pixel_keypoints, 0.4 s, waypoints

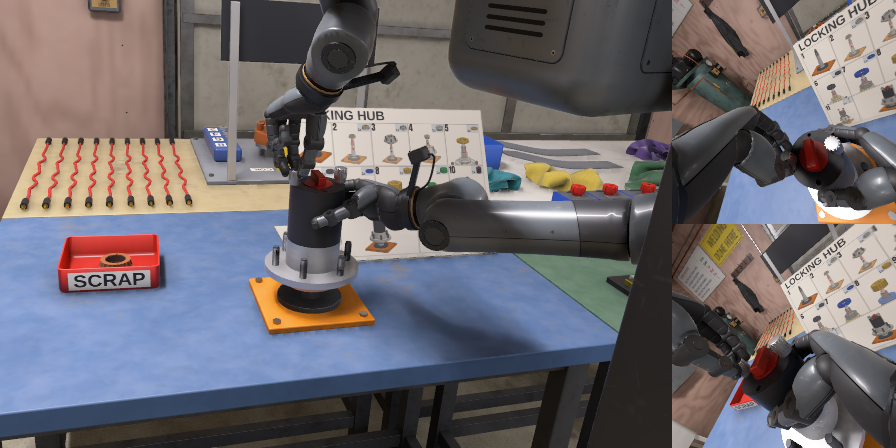R -30 -25 989, -97 24 -5, -13 -32 94, 77, tips 9 1 123, 28 92 125, 6 95 125, -17 95 121. L -58 -84 952, -8 93 37, 62 34 -71, 13, tips 16 -33 123, 25 -63 125, 6 -61 125, -14 -43 56. Base. Camera 505, 8 -93 -36

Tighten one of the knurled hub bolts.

R556450500484491509479467495t503543495i500476499m499487500r501493501 L466286498471411500450402496t500505500i500496500m500495500r500500500 B500500500
